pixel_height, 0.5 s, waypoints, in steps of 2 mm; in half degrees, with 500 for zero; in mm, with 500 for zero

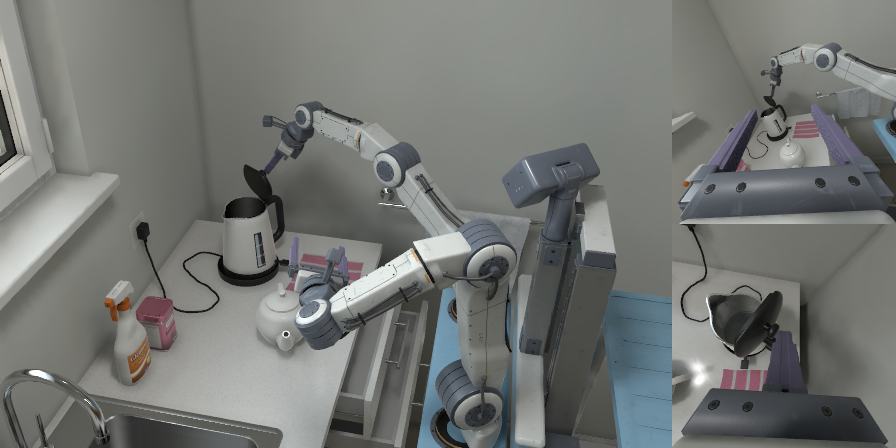R -185 979 1785, -50 81 30, 27 -18 95, 0. L -30 805 1147, -3 7 100, 97 25 1, 80. Camera 2192, 0 55 84, 100 -1 0

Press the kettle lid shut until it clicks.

R247180600500500500500 L317247694
